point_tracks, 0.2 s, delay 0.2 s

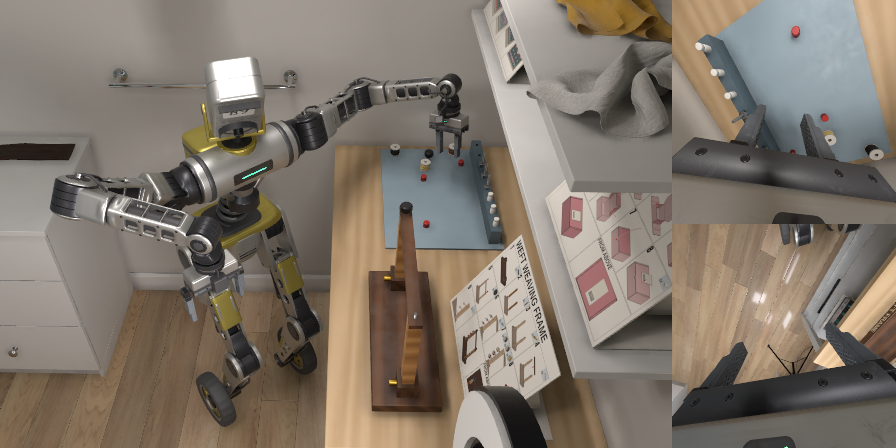R -267 175 1497, 0 73 68, 79 -42 45, 110. L 347 -224 2058, 8 85 51, -76 -28 59, 50. Base. Camera 1437, 0 -73 -68
0: (208.8, 264.2, 1.415)
1: (190.0, 315.1, 1.467)
2: (240.5, 287.8, 1.526)
10: (448.0, 113.5, 1.996)
11: (437.9, 147.7, 2.078)
12: (457.3, 152.6, 2.037)
base: (0.000, 0.000, 0.000)

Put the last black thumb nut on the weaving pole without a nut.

0: (208.8, 264.2, 1.415)
1: (190.0, 315.1, 1.468)
2: (240.5, 287.8, 1.526)
10: (441.9, 109.7, 2.085)
11: (430.2, 141.6, 2.169)
12: (451.1, 144.9, 2.144)
